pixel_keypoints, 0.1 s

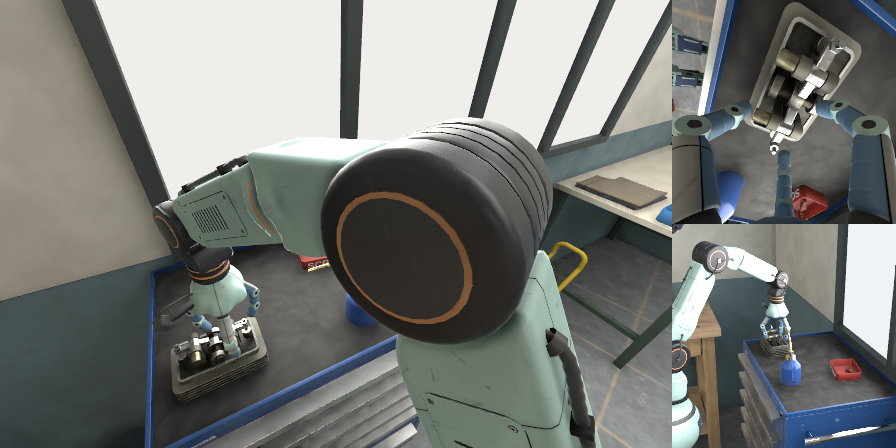R -199 198 548, 0 81 58, -40 -53 74, 81, tips 0 -49 147, 42 24 147, -41 24 147. Base. Camera 566, 0 -81 -58

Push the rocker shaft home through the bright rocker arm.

R379586495398688491391621500t500500500i500500500m500500500 B500500500
